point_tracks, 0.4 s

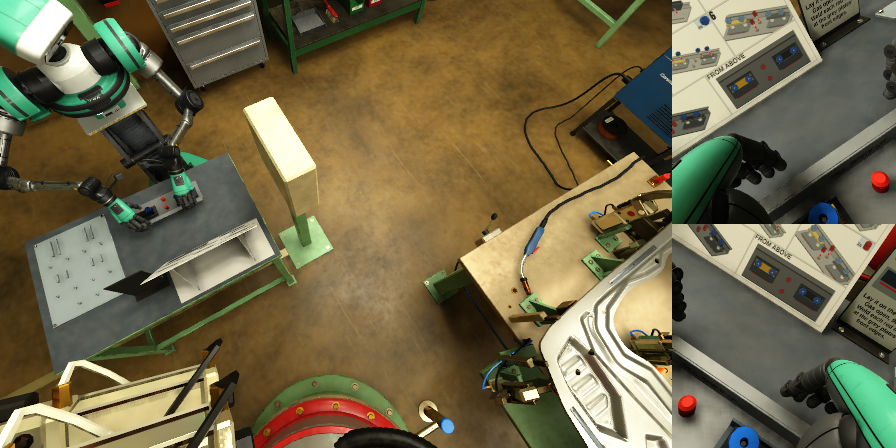R -837 -32 1306, 14 20 97, 59 77 -24, 86, tips 15 -5 124, 21 95 127, 4 99 125, -13 99 122, -27 95 107. L -682 -116 1338, -22 39 89, -40 -87 29, 85, tips 15 2 125, 21 -97 126, 4 -99 125, -12 -99 122, -28 -99 105. Base. Camera 1415, 2 -35 -94
0: (119.8, 208.8, 1.189)
1: (137.6, 206.3, 1.319)
2: (148.2, 225.0, 1.293)
3: (0.015, -0.005, 0.124)
4: (0.021, 0.095, 0.127)
5: (0.004, 0.099, 0.125)
6: (-0.013, 0.099, 0.122)
7: (-0.027, 0.095, 0.107)
10: (175.2, 183.3, 1.231)
11: (179.3, 187.2, 1.353)
12: (185.2, 207.1, 1.323)
13: (0.015, 0.002, 0.125)
14: (0.021, -0.097, 0.126)
15: (0.004, -0.099, 0.125)
16: (-0.012, -0.099, 0.122)
17: (-0.028, -0.099, 0.105)
base: (0.000, 0.000, 0.000)

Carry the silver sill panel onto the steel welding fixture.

0: (124.0, 211.2, 1.213)
1: (141.0, 208.6, 1.343)
2: (151.5, 226.9, 1.317)
3: (0.014, -0.005, 0.124)
4: (0.021, 0.102, 0.125)
5: (0.003, 0.098, 0.125)
7: (-0.028, 0.099, 0.105)
10: (178.4, 186.2, 1.256)
11: (182.0, 189.5, 1.379)
12: (188.1, 209.7, 1.347)
13: (0.015, 0.005, 0.124)
14: (0.021, -0.099, 0.126)
15: (0.004, -0.098, 0.125)
